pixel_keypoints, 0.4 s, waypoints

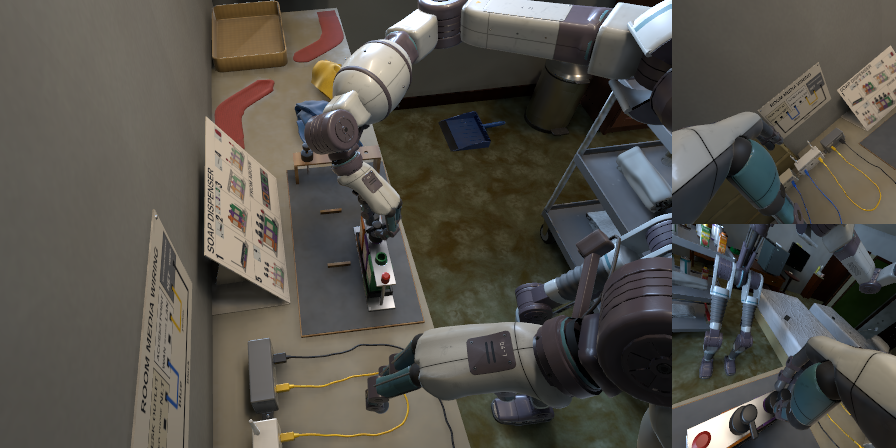R 94 0 1066, 2 59 81, 74 54 -41, 14, tips 21 40 153, 34 73 154, 9 75 154. L 123 189 533, 0 59 81, 100 1 -1, 119, tips 21 13 152, 30 -130 154, 6 -130 154. Base. Camera 1054, 0 -59 -81

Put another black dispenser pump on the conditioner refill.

R543450505536498502542504507t500508498i499497498m500496498 L629687502 B500500500
